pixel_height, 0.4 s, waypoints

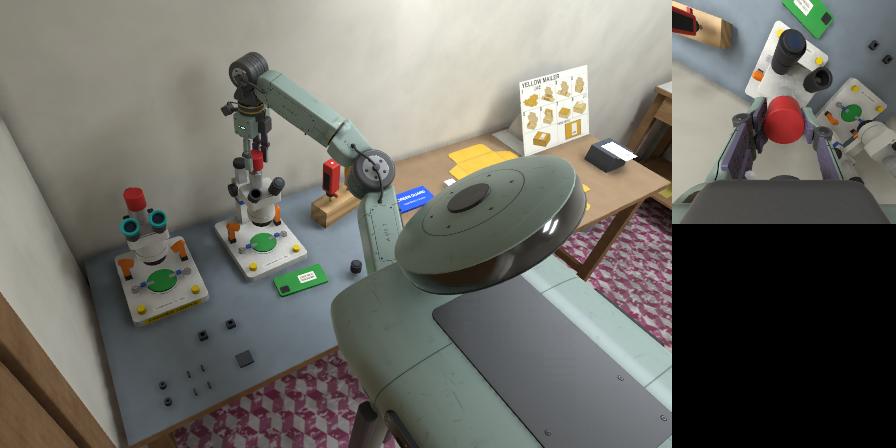R -172 706 970, -1 100 2, -44 1 -90, 42. Base. Camera 1036, 4 69 72, 100 -6 0

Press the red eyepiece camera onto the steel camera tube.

R254162318500500500491
